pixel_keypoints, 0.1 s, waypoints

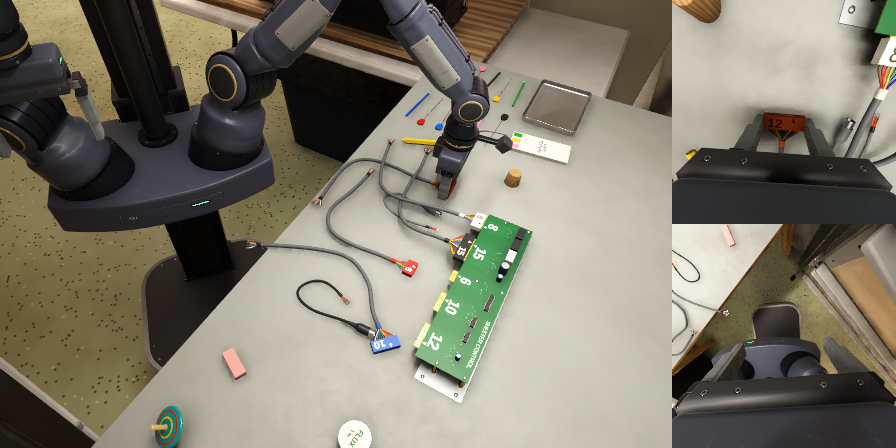R -391 -118 636, 0 65 76, -95 24 -21, 110. L 250 -86 1036, -1 65 76, -46 67 -58, 55. Camera 739, 0 -65 -76

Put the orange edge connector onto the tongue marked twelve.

R170251500266357500165385500 L624357463607439468617411464
